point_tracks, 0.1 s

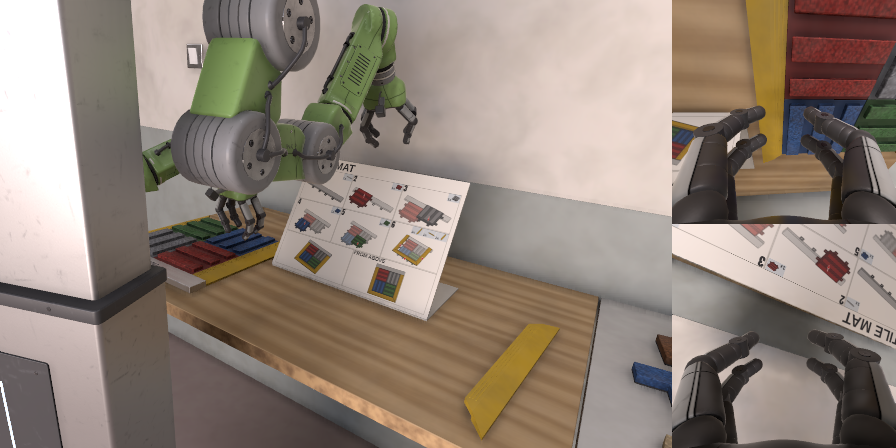R 127 -205 998, 22 65 73, -97 6 25, 54, tips 18 -35 147, 18 35 147, -18 35 146, -18 -35 147. L -235 11 1075, -1 88 48, -83 -28 49, 42, tips 18 29 147, 18 -29 147, -18 -29 146, -18 29 146. Base. Camera 1227, 6 -95 -31
0: (382.5, 89.3, 0.911)
1: (405.9, 132.8, 0.989)
2: (374.1, 136.2, 1.007)
3: (0.018, -0.035, 0.147)
4: (0.018, 0.035, 0.147)
5: (-0.018, 0.035, 0.146)
6: (-0.018, -0.035, 0.147)
10: (236.0, 183.0, 1.017)
11: (232.0, 223.8, 1.090)
12: (249.9, 230.9, 1.059)
13: (0.018, 0.029, 0.147)
14: (0.018, -0.029, 0.147)
15: (-0.018, -0.029, 0.146)
16: (-0.018, 0.029, 0.146)
base: (0.000, 0.000, 0.000)

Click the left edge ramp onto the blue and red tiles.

0: (382.8, 89.4, 0.910)
1: (406.2, 133.0, 0.989)
2: (374.2, 136.3, 1.007)
4: (0.018, 0.034, 0.147)
10: (251.6, 192.7, 1.019)
11: (242.1, 235.3, 1.079)
12: (260.4, 242.6, 1.048)
16: (-0.018, 0.029, 0.147)
